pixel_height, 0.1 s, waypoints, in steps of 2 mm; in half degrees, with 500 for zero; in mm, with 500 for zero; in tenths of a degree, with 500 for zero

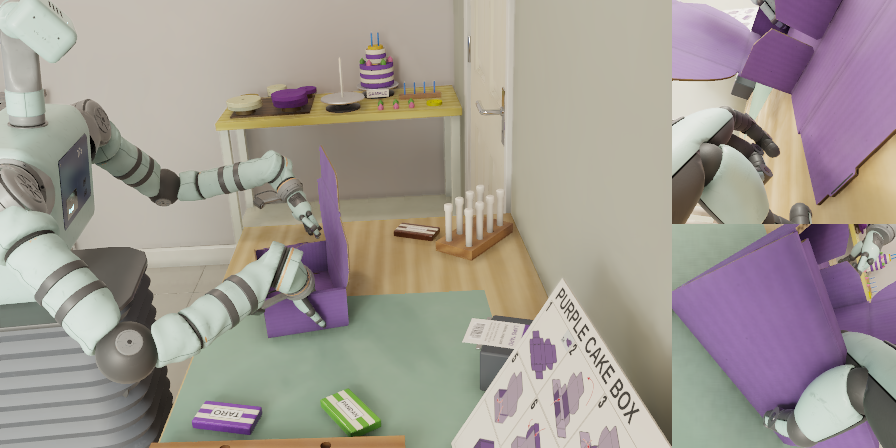R -87 715 1198, 38 93 1, -4 0 100, 4, tips 9 31 103, 16 46 103, 4 48 104. L -104 712 1577, 40 91 -9, -33 23 91, 29, tips 12 -10 91, 13 -68 91, 5 -36 63. Base. Camera 1533, -3 40 92, 100 8 0

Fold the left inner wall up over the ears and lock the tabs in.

R320324404500500499496t507522490i501488495m500493497 L315237410501500499499t500500500i500500500m500500500 B500500500
